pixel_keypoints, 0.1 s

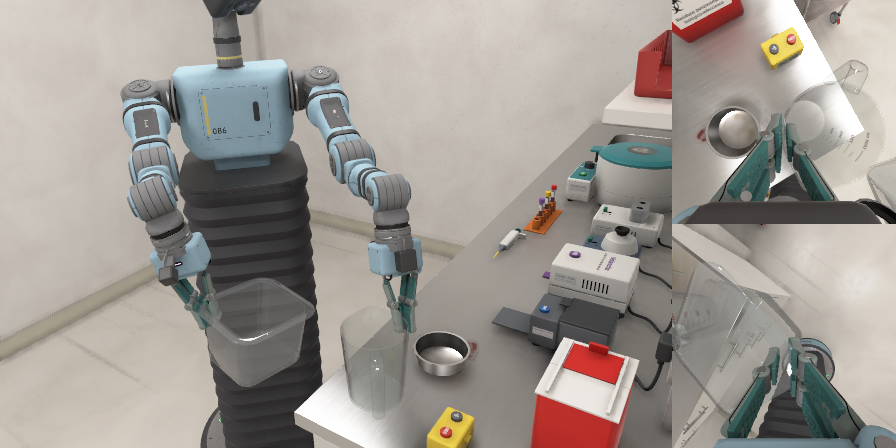R -225 158 974, 29 86 42, -96 26 13, 11. L 118 174 976, 12 98 14, -91 16 -38, 4. Camera 708, -5 -91 -42

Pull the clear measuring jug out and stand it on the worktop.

R345546500378628500368632499 L558545500552648494577639506
